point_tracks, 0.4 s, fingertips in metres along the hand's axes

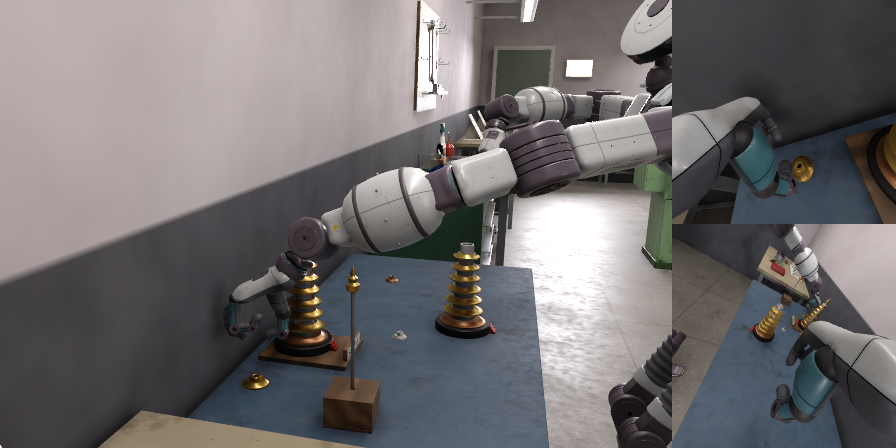R 479 -128 1932, -3 98 18, -53 14 -83, 23, tips 24 28 133, 25 88 135, 9 54 93. L -165 239 1286, -3 98 20, 100 3 0, 22, tips 24 -28 133, 25 -88 135, 9 -54 93. Base. Camera 603, 1 -98 -21
0: (492.9, 142.6, 1.910)
1: (492.2, 181.0, 1.950)
2: (487.7, 182.2, 1.914)
3 thumb: (0.024, 0.028, 0.133)
4 index: (0.025, 0.088, 0.135)
5 middle: (0.009, 0.054, 0.093)
10: (255.0, 283.2, 1.262)
11: (265.0, 339.4, 1.286)
12: (244.5, 338.8, 1.286)
13 thumb: (0.024, -0.028, 0.133)
14 index: (0.025, -0.088, 0.135)
15 middle: (0.009, -0.054, 0.093)
base: (0.000, 0.000, 0.000)

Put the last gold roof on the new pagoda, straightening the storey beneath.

0: (492.9, 142.5, 1.910)
1: (492.2, 181.0, 1.950)
2: (487.7, 182.1, 1.914)
4 index: (0.024, 0.089, 0.135)
5 middle: (0.009, 0.054, 0.092)
10: (255.3, 302.6, 1.270)
11: (265.1, 358.1, 1.294)
12: (244.7, 357.4, 1.294)
13 thumb: (0.025, -0.028, 0.133)
15 middle: (0.009, -0.054, 0.092)
